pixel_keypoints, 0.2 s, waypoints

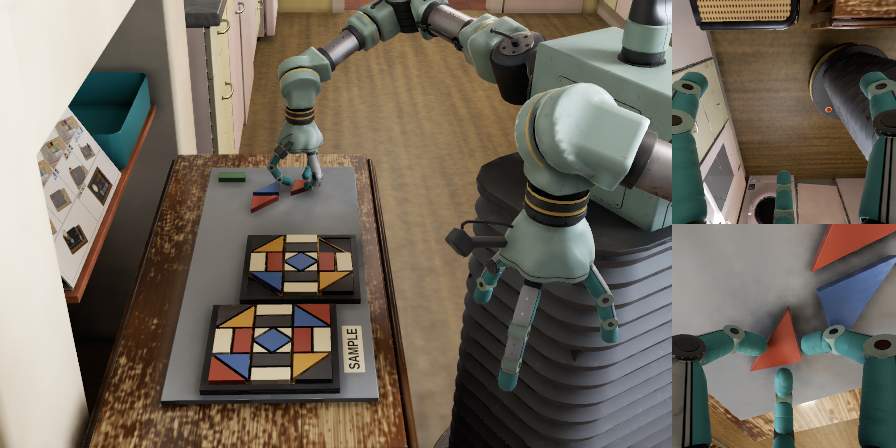R -75 -87 1736, -1 86 52, -59 -42 69, 35, tips 0 -25 133, 22 13 133, -22 12 133. L 212 116 866, -1 85 52, -51 -45 73, 142, tips 0 82 147, 71 -41 147, -71 -41 147. Base. Camera 1600, 1 -85 -52

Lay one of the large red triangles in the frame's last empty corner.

R463364500472448499456431502t500500500i500500500m500500500 L711518500646601500750725500 B500500500
